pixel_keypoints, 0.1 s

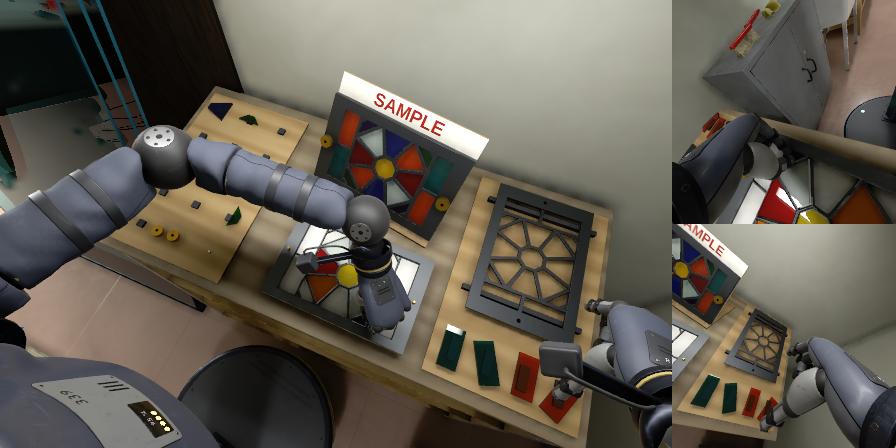R 289 147 429, 3 42 91, 54 -77 34, 72, tips 15 -12 123, 15 106 124, 6 44 74, -10 40 66, -21 39 60. L 59 173 659, -7 45 89, -42 -82 38, 0, tips 15 -40 124, 17 -55 125, 6 -45 63, -10 -43 56, -22 -42 51. Base. Camera 708, -3 -42 -91

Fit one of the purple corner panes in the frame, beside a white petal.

R818660500729732502750635498t500500500i500500500m500500500r500500500l500500500 L543614499t500498498i500502498m500500505r500501503l500501502 B500500500
